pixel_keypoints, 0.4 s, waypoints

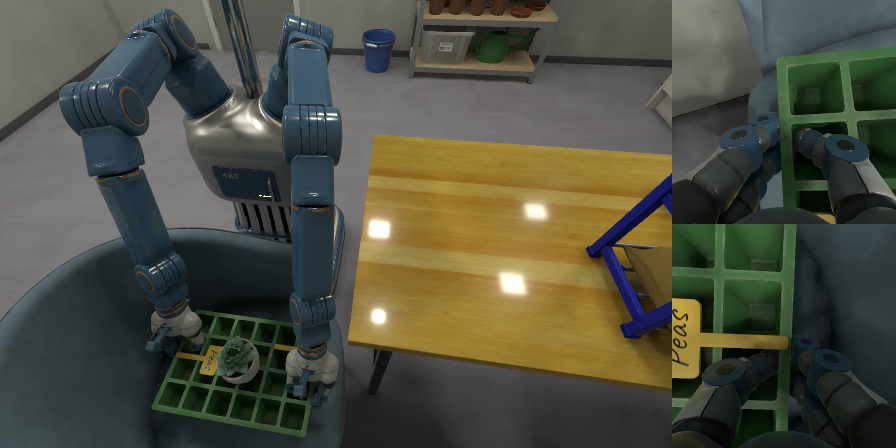R -361 287 722, -4 87 49, -99 -11 12, 1, tips 0 -15 114, 15 10 120, -16 7 119. L -51 361 651, -3 94 34, -99 -8 15, 2, tips 0 17 114, 14 -9 119, -16 -5 117. Camera 1292, -3 -62 -78

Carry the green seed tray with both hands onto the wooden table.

R300576319320647335314646334t500518486i500480486m500483488 L465644305464727317471729317t500483487i501520486m502512492
